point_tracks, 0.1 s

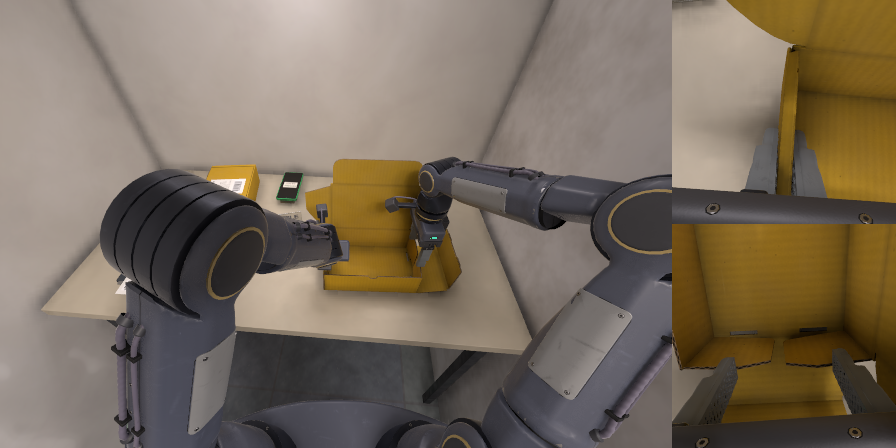R 207 62 699, 0 69 73, -1 -73 69, 77. L -24 79 738, 1 17 99, 100 2 -2, 9. Base. Head 0 46. Camera 630, 0 -69 -72
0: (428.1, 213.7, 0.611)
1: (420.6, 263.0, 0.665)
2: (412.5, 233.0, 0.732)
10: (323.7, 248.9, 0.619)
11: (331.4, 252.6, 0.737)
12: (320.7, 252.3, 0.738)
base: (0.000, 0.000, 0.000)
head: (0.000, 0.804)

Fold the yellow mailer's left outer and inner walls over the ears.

0: (427.2, 218.4, 0.619)
1: (420.1, 267.3, 0.671)
2: (411.9, 236.9, 0.739)
10: (323.8, 248.7, 0.620)
11: (329.9, 252.4, 0.738)
12: (322.3, 252.2, 0.738)
